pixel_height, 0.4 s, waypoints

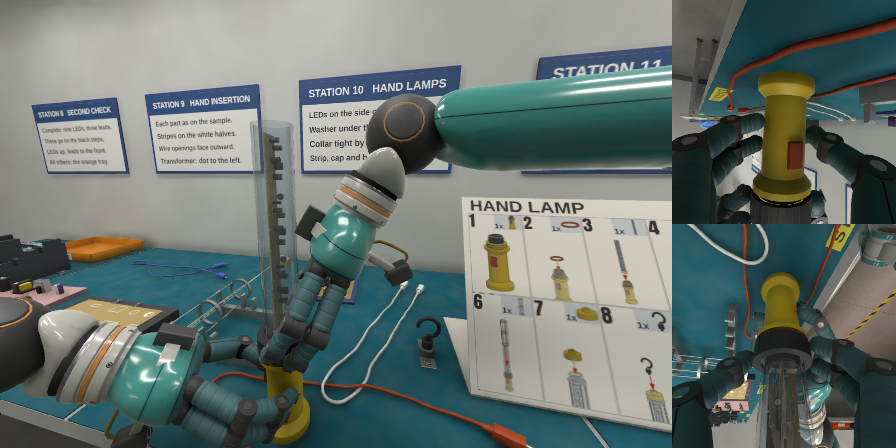R -53 166 230, -51 86 -6, 10 -1 -99, 50, tips 0 -36 145, 12 31 146, -12 32 147. L -65 232 228, 85 44 29, -33 0 95, 37, tips 0 29 146, 12 -25 145, -12 -26 145. Base. Camera 284, 0 20 98, 100 0 0

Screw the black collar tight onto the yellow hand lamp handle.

R304318132500499500529t500487500i500515501m500514500 L270384054500499500552t500528499i500470501m500470501 B500500500
